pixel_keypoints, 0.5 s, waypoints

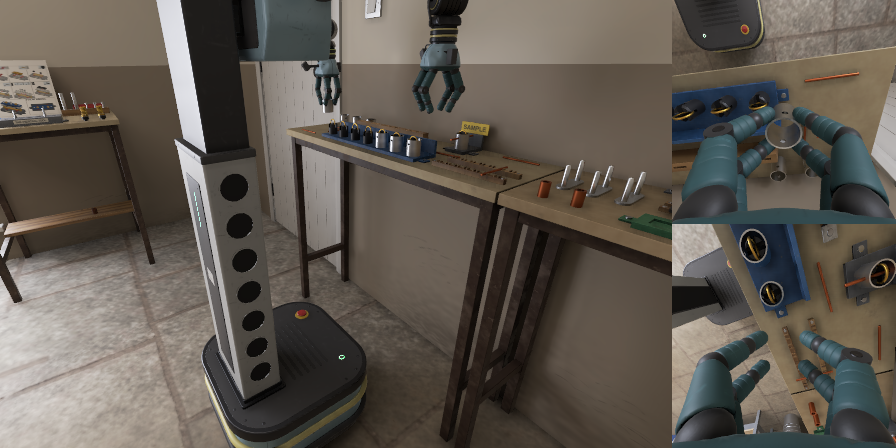R 241 -285 835, 1 90 43, 96 -12 24, 32, tips 19 -24 131, 19 24 131, -19 24 131, -19 -24 131. L -28 -431 1211, 1 90 44, -46 -38 80, 17, tips 19 16 131, 19 -17 131, -19 -15 130, -19 14 131. Base. Camera 1063, -1 -90 -43

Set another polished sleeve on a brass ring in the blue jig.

R604240500586324499608322501t500500500i500499500m500500500r500500500 L495264474494321469498322480t499491497i500514495m500513495r500487495 B500500500
